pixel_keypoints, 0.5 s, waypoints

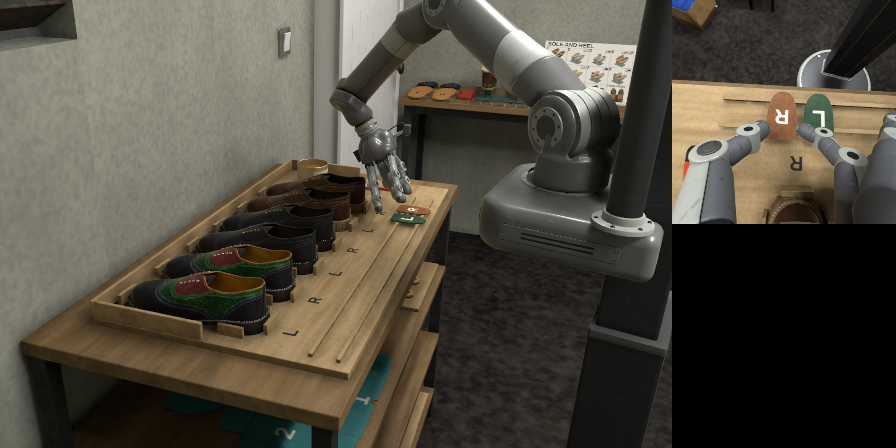R 174 -86 1680, 50 85 17, -32 36 -88, 37, tips 0 -31 176, 30 125 157, 0 29 178, -30 125 157. Base. Camera 641, 2 -92 -39

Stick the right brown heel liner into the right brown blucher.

R543406508566460505563470509t500500500i500500500m500500500r500500500 B500500500
